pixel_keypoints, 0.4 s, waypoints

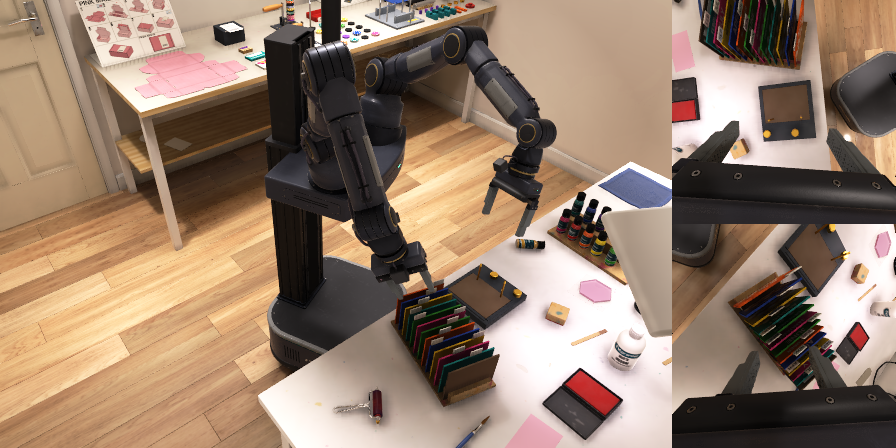R 175 146 1185, 43 68 60, 90 -29 -33, 61. L 412 -9 1308, -22 89 40, -45 -45 77, 110. Base. Camera 1826, 0 -77 -64

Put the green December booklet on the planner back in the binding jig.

R550569501567609504578611512 L682426500 B500500500
